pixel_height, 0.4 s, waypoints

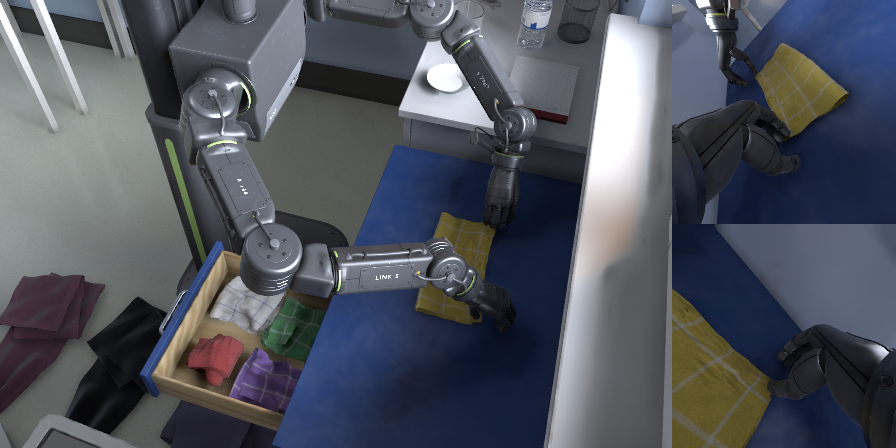R 258 1088 670, 5 100 0, 99 -5 -12, 29, tips 13 18 105, 18 60 105, 3 60 105, -11 60 102, -23 63 91. L 300 1086 923, 1 100 6, 25 -6 97, 29, tips 13 -18 105, 18 -61 105, 3 -61 106, -11 -61 102, -23 -62 92. Base. Camera 1217, -2 77 64, 100 3 0

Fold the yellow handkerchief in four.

R490304166500500501501t500500500m500500500r500500500l500500500 L492200168499500500499t500501500i500500500m500499500r500501500l500501500 B500500500
